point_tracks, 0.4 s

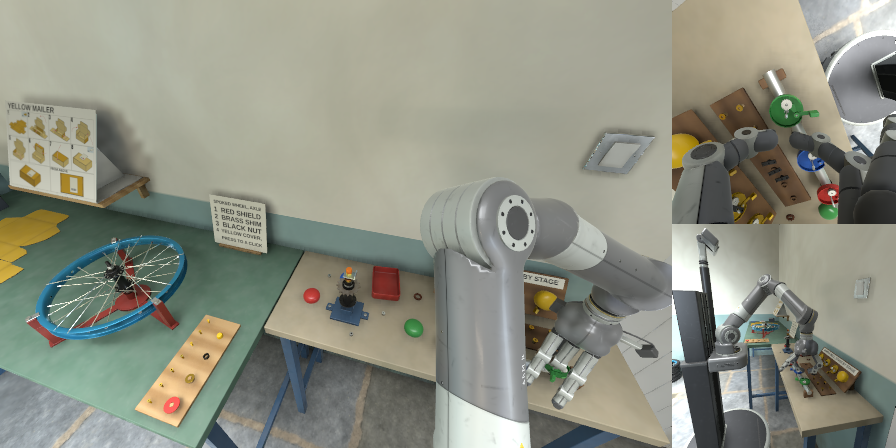R 532 309 649, 3 76 64, -72 47 -52, 13, tips 0 -19 158, 30 125 157, 0 17 160, -30 124 157. Base. Camera 734, 0 -78 -62
0: (583.3, 325.3, 0.571)
1: (557.2, 346.3, 0.657)
2: (553.2, 356.0, 0.640)
3: (0.000, -0.019, 0.158)
4: (0.030, 0.125, 0.157)
5: (0.000, 0.017, 0.160)
6: (-0.030, 0.124, 0.157)
base: (0.000, 0.000, 0.000)

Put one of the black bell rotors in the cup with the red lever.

0: (559.5, 307.4, 0.597)
1: (532.2, 330.4, 0.683)
2: (538.0, 342.7, 0.657)
4: (0.030, 0.124, 0.157)
